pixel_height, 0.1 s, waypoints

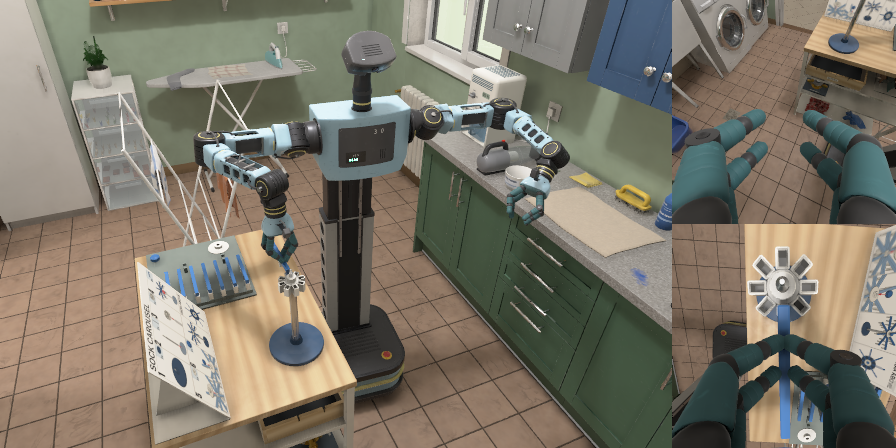R -160 856 1075, 5 99 -11, -90 0 -43, 0, tips 19 -6 129, 19 6 129, -19 11 131, -19 -10 131. L 550 825 1225, -54 64 -54, -71 0 70, 34, tips 18 25 131, 19 -25 131, -19 -25 131, -19 25 131. Base. Camera 1155, 0 57 82, 100 1 0

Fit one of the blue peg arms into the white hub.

R281258287500500499500t500517490i500475483m500467479r500531480 L518214330500500499501i500500500m500500500r500500500 B500500501
